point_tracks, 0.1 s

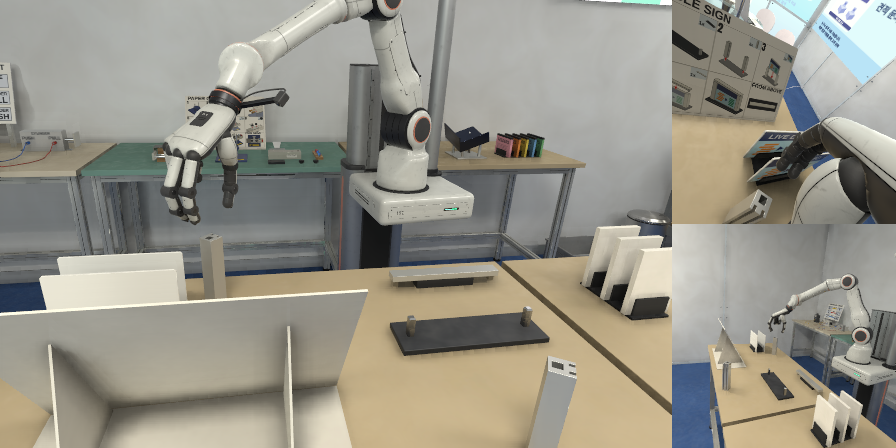R -249 -37 857, -3 93 38, -52 31 -80, 76, tips 22 18 177, 33 115 178, 9 115 178, -14 57 94, -30 55 85. Base. Camera 502, 3 -93 -36
0: (203.3, 143.6, 0.812)
1: (225.9, 198.0, 0.895)
2: (189.2, 211.2, 0.819)
3: (0.022, 0.018, 0.177)
4: (0.033, 0.115, 0.178)
5: (0.009, 0.115, 0.178)
6: (-0.014, 0.057, 0.094)
7: (-0.030, 0.055, 0.085)
base: (0.000, 0.000, 0.000)

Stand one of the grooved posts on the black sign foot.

0: (203.5, 146.5, 0.813)
1: (226.1, 200.5, 0.897)
2: (189.4, 214.0, 0.820)
3: (0.022, 0.019, 0.177)
4: (0.033, 0.114, 0.178)
5: (0.009, 0.114, 0.178)
6: (-0.014, 0.058, 0.094)
7: (-0.029, 0.055, 0.085)
